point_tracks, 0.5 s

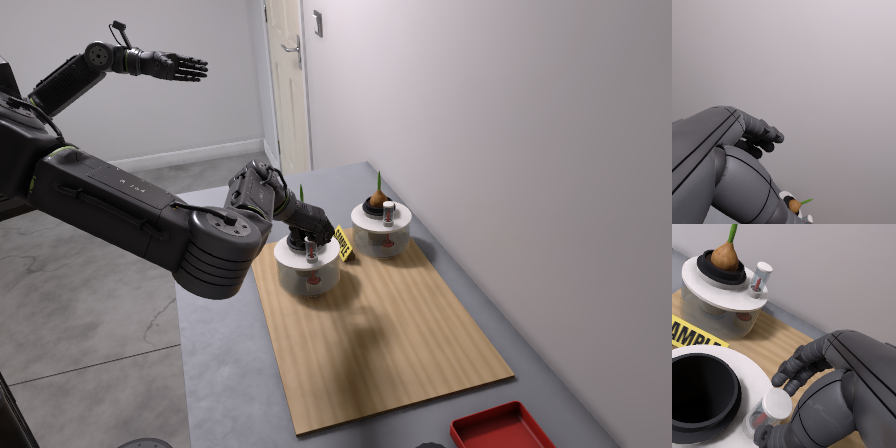R -52 33 1085, 1 72 70, 99 -12 11, 33, tips 13 16 105, 20 62 106, 5 62 106, -8 34 55, -18 33 48. L -345 -370 1224, 82 31 -48, -56 21 -80, 81, tips 13 10 103, 18 -89 104, 3 -89 105, -11 -90 102, -24 -88 86. Base. Camera 746, -4 -85 -53
0: (307.2, 195.0, 1.001)
1: (296.9, 240.5, 1.082)
2: (322.5, 237.3, 1.088)
3: (0.013, 0.016, 0.105)
4: (0.020, 0.062, 0.106)
5: (0.005, 0.062, 0.106)
6: (-0.008, 0.034, 0.055)
7: (-0.018, 0.033, 0.048)
10: (153.0, 55.9, 1.282)
11: (169.1, 63.2, 1.183)
12: (203.0, 64.5, 1.264)
13: (0.013, 0.010, 0.103)
14: (0.018, -0.089, 0.104)
15: (0.003, -0.089, 0.105)
16: (-0.011, -0.090, 0.102)
17: (-0.024, -0.088, 0.086)
base: (0.000, 0.000, 0.000)

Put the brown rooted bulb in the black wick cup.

0: (305.8, 177.1, 0.987)
1: (288.3, 225.2, 1.066)
2: (327.3, 220.0, 1.077)
3: (0.013, 0.003, 0.105)
4: (0.020, 0.076, 0.106)
5: (0.006, 0.076, 0.105)
6: (-0.008, 0.034, 0.054)
7: (-0.017, 0.032, 0.050)
